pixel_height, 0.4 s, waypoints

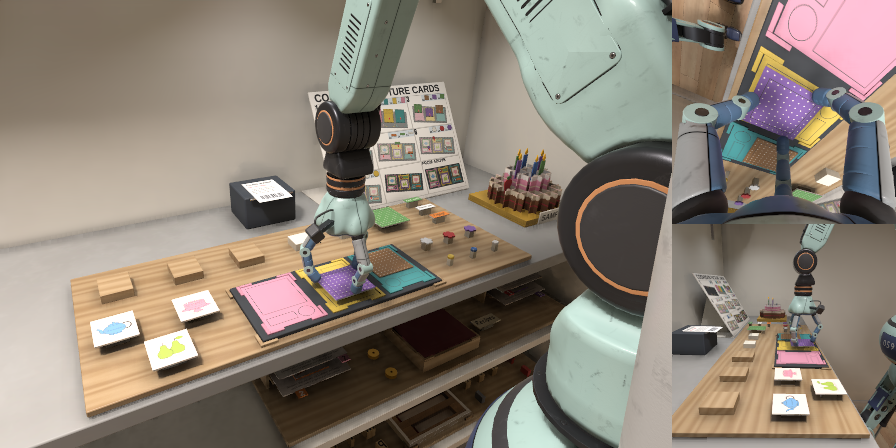R 21 412 653, 0 100 0, -51 0 86, 71, tips 0 -40 146, 39 21 147, -40 21 146. Base. Camera 460, 1 44 90, 100 -2 0

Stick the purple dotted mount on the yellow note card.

R341280034500500500485t500506499i486494498m513495498 B500500500
